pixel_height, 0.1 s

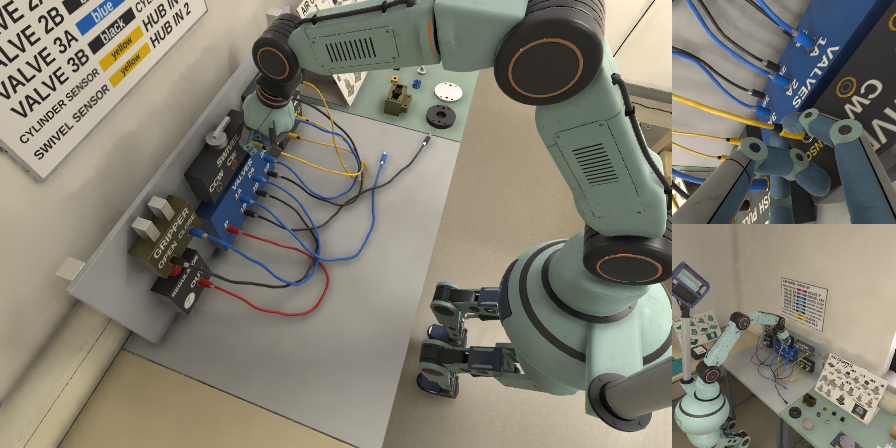R -150 583 537, -30 95 11, -89 -32 32, 18, tips 0 28 101, 11 1 142, -11 1 143. Base. Camera 787, 1 86 51, 100 -1 0

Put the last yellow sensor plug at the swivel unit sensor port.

R258144204501500501496t500500500i481499489m520499489
